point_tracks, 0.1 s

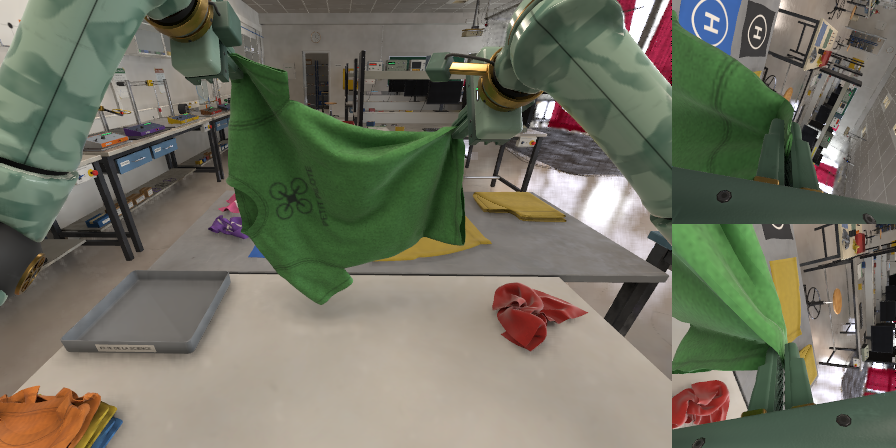R 204 -156 477, -1 9 100, 0 -100 9, 4. L -154 -235 438, 8 -4 100, -6 -100 -4, 3. Base. Head 0 27. Camera 555, 0 -89 -46
0: (501.8, 86.9, 0.357)
1: (459.8, 134.7, 0.475)
2: (459.2, 120.5, 0.478)
10: (185.6, 13.1, 0.318)
11: (232.2, 59.1, 0.437)
12: (233.3, 74.5, 0.438)
base: (0.000, 0.000, 0.000)
head: (-0.002, 0.472)

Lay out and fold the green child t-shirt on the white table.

0: (501.3, 87.0, 0.357)
1: (459.6, 135.3, 0.476)
2: (458.9, 120.1, 0.478)
10: (185.3, 13.3, 0.318)
11: (232.0, 59.0, 0.437)
12: (233.2, 74.7, 0.438)
head: (-0.002, 0.470)
